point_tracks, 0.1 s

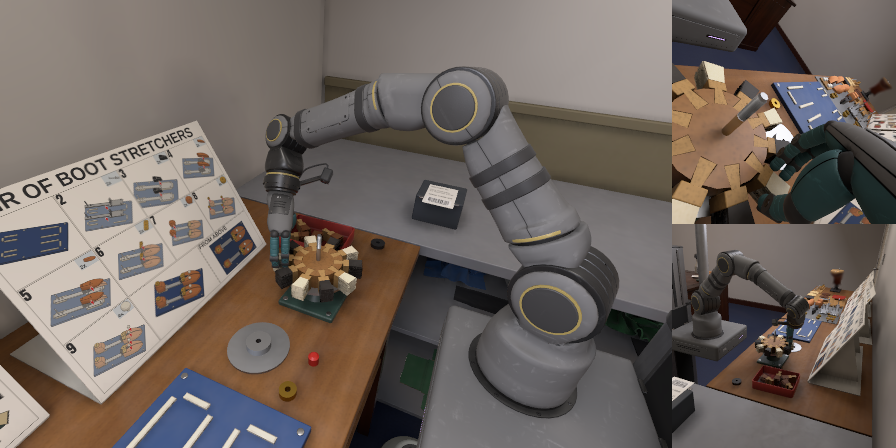R -96 58 647, -8 85 53, -7 52 -85, 23, tips 13 21 104, 20 57 105, 6 57 106. Base. Camera 486, 6 -85 -53
0: (282.1, 196.6, 0.584)
1: (284.2, 248.3, 0.665)
2: (279.5, 262.4, 0.628)
3: (0.013, 0.021, 0.104)
4: (0.020, 0.057, 0.105)
5: (0.006, 0.057, 0.106)
base: (0.000, 0.000, 0.000)

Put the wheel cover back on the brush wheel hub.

0: (281.1, 182.4, 0.565)
1: (284.2, 235.7, 0.651)
2: (277.5, 253.2, 0.605)
3: (0.013, 0.014, 0.104)
4: (0.020, 0.065, 0.105)
5: (0.006, 0.065, 0.106)
